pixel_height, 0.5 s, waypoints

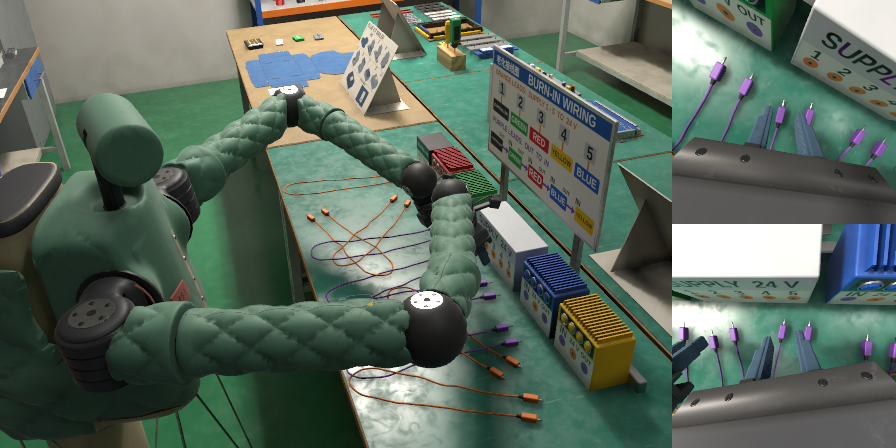R 284 921 1312, 37 91 20, 46 0 -89, 31. L 228 955 1471, 37 91 20, 48 0 -88, 31. Camera 1024, -4 52 85, 100 7 0

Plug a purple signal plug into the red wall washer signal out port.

R479255104 L445249018500506500500
